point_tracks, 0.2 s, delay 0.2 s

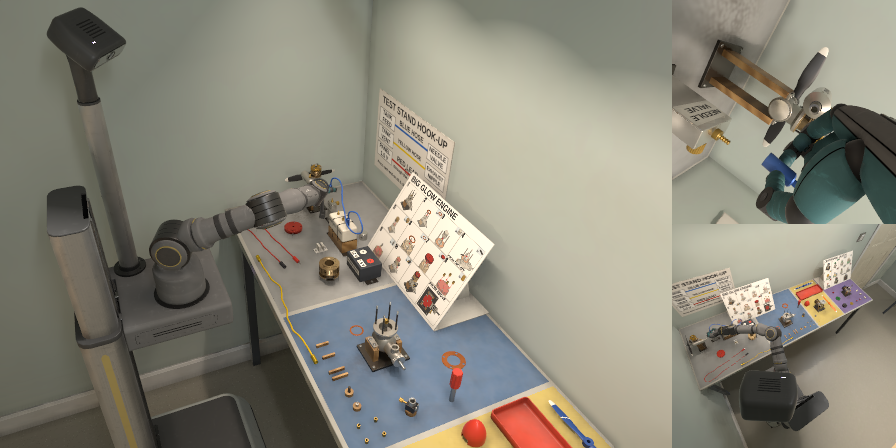R -14 -129 1875, 68 -6 73, -70 -33 63, 2, tips 17 28 90, 16 47 91, 5 38 52. Base. Camera 1108, 2 -82 -57
0: (305.9, 186.4, 1.788)
1: (333.1, 186.8, 1.868)
2: (328.7, 185.0, 1.882)
3: (0.017, 0.028, 0.090)
4: (0.016, 0.047, 0.091)
5: (0.005, 0.038, 0.052)
base: (0.000, 0.000, 0.000)

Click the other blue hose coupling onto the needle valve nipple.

0: (307.5, 192.8, 1.809)
1: (334.9, 191.4, 1.886)
2: (330.9, 189.9, 1.900)
3: (0.017, 0.040, 0.084)
4: (0.018, 0.036, 0.084)
